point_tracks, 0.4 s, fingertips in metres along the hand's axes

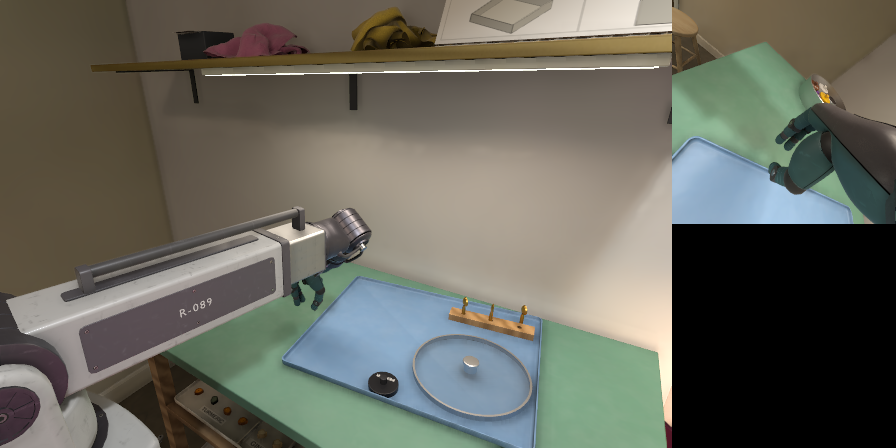R -67 178 894, 3 92 39, -81 -21 55, 28, tips 15 26 121, 24 69 123, 6 69 123, -9 31 78, -18 32 70. Base. Camera 586, -3 -93 -38
0: (302.8, 254.2, 0.847)
1: (313.9, 304.1, 0.881)
2: (298.0, 297.5, 0.907)
3 thumb: (0.015, 0.026, 0.121)
4 index: (0.024, 0.069, 0.123)
5 middle: (0.006, 0.069, 0.123)
6 ring: (-0.009, 0.031, 0.078)
7 little: (-0.018, 0.032, 0.070)
base: (0.000, 0.000, 0.000)

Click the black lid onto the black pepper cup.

0: (341.2, 280.4, 0.768)
1: (352.3, 334.4, 0.801)
2: (333.4, 326.3, 0.827)
3 thumb: (0.015, 0.027, 0.121)
4 index: (0.023, 0.069, 0.123)
6 ring: (-0.009, 0.031, 0.077)
7 little: (-0.017, 0.033, 0.070)
